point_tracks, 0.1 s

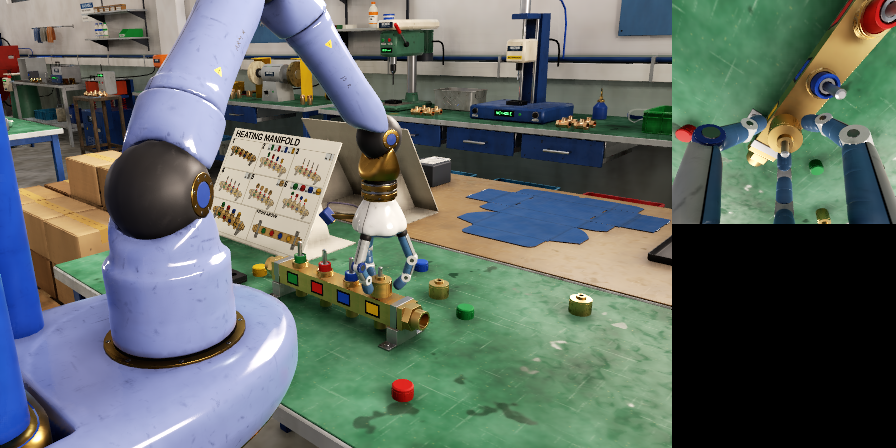R 76 98 1045, 2 96 30, 65 -24 72, 46, tips 0 -31 146, 27 15 147, -27 16 147. Base. Camera 506, -3 -95 -30
0: (378.3, 213.2, 1.010)
1: (366.9, 285.2, 1.021)
2: (389.5, 273.5, 1.069)
3: (0.000, -0.031, 0.146)
4: (0.027, 0.015, 0.147)
5: (-0.027, 0.016, 0.147)
base: (0.000, 0.000, 0.000)

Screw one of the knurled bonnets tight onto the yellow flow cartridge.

0: (378.5, 212.9, 1.009)
1: (375.4, 286.4, 1.013)
2: (381.9, 272.0, 1.075)
